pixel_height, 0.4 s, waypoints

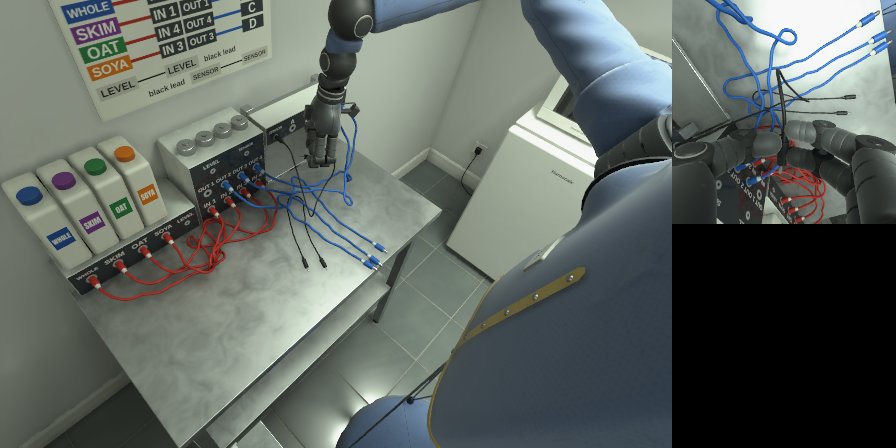R 10 668 759, -13 99 -4, 30 0 -95, 3, tips 0 -14 158, 15 10 160, -15 13 160. Base. Camera 898, 8 77 63, 100 -10 0

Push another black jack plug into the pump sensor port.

R289154236500567498497t500505497i500495497m500496498 B500500500
